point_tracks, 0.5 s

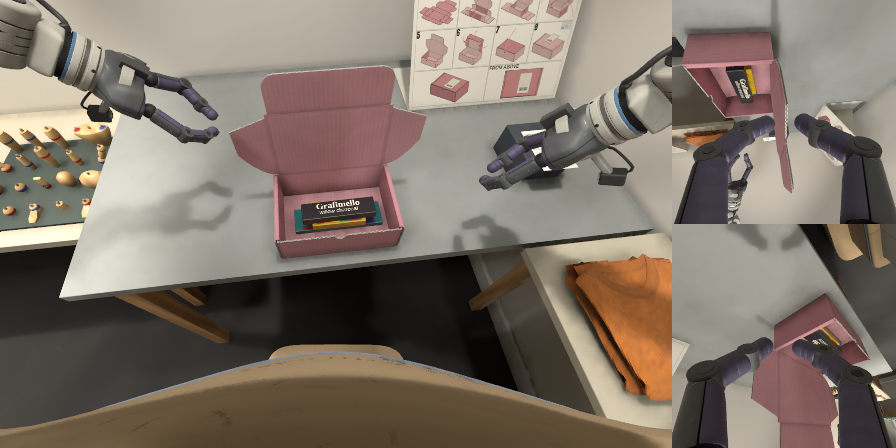R 247 -81 480, -41 24 88, -59 67 -46, 17, tips 0 -18 145, 0 15 145. L -201 -162 481, 62 18 76, -22 -90 39, 18, tips 0 18 144, 0 -16 144. Base. Head 0 60. Camera 565, 0 -50 -87
0: (573.7, 134.6, 0.374)
1: (494.2, 165.5, 0.488)
2: (486.0, 179.2, 0.471)
3: (0.000, -0.018, 0.145)
4: (0.000, 0.015, 0.145)
10: (121.7, 81.3, 0.390)
11: (208.5, 112.6, 0.489)
12: (209.8, 130.7, 0.474)
13: (0.000, 0.018, 0.144)
14: (0.000, -0.016, 0.144)
base: (0.000, 0.000, 0.000)
head: (0.000, 1.046)

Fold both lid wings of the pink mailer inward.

0: (543.4, 84.4, 0.407)
1: (458.8, 119.5, 0.502)
2: (462.2, 141.0, 0.483)
3: (0.000, -0.021, 0.146)
4: (0.000, 0.021, 0.146)
10: (122.1, 81.8, 0.390)
11: (208.5, 110.9, 0.490)
12: (210.3, 133.1, 0.472)
13: (0.000, 0.022, 0.146)
14: (0.000, -0.021, 0.147)
head: (0.000, 1.044)
